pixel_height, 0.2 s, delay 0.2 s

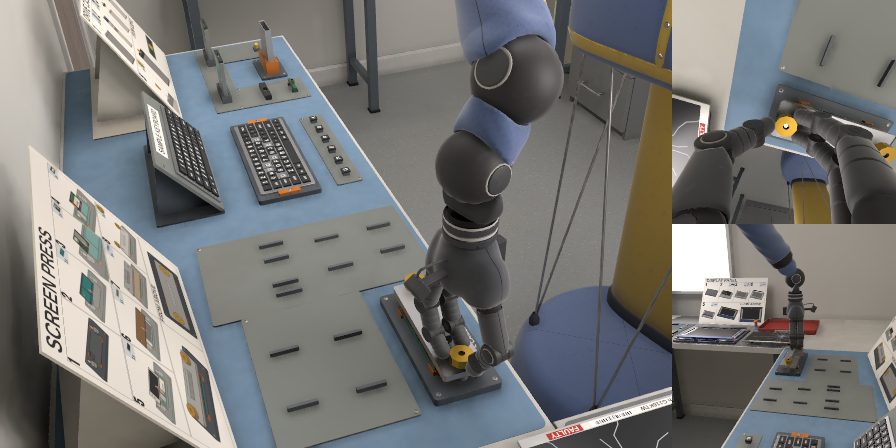R 114 647 642, 0 100 1, -51 -1 86, 22, tips 0 -23 177, 15 22 178, -15 21 178. Camera 703, -4 57 82, 100 7 0

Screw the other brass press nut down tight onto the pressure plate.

R463351054499536500482t500512495i500492497m500493497
